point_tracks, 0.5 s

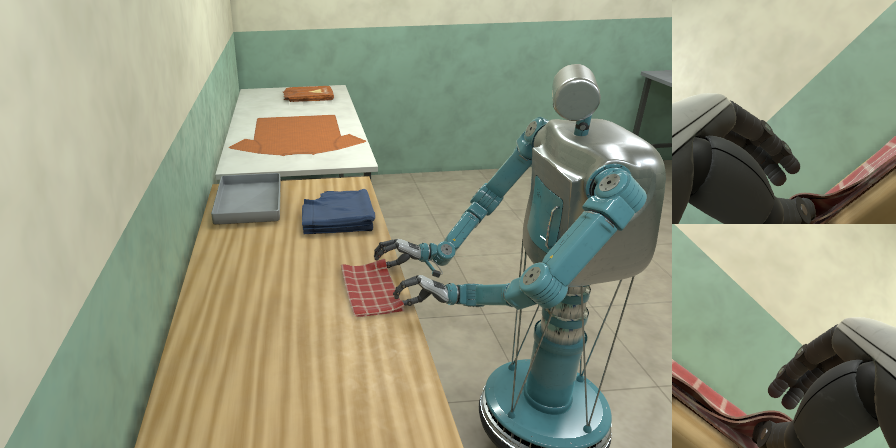R 152 125 1877, -86 48 17, -50 -75 -44, 23, tips 15 28 124, 21 66 125, 4 66 125. L 197 226 1681, -86 48 17, 51 75 43, 23, tips 15 -27 124, 21 -66 126, 4 -66 125. Base. Camera 1018, -2 -89 -46
0: (411.0, 243.0, 1.857)
1: (382.7, 264.2, 1.887)
2: (376.8, 255.1, 1.868)
3: (0.015, 0.028, 0.124)
4: (0.021, 0.066, 0.125)
5: (0.004, 0.066, 0.125)
10: (434.9, 278.8, 1.660)
11: (403.0, 302.0, 1.691)
12: (396.5, 292.2, 1.672)
13: (0.015, -0.027, 0.124)
14: (0.021, -0.066, 0.126)
15: (0.004, -0.066, 0.125)
base: (0.000, 0.000, 0.000)

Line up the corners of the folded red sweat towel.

0: (416.5, 242.2, 1.857)
1: (388.4, 263.7, 1.888)
2: (382.4, 254.7, 1.869)
3: (0.015, 0.027, 0.124)
5: (0.004, 0.067, 0.125)
10: (441.2, 277.8, 1.660)
11: (409.5, 301.2, 1.691)
12: (402.9, 291.5, 1.673)
13: (0.015, -0.028, 0.124)
14: (0.021, -0.066, 0.125)
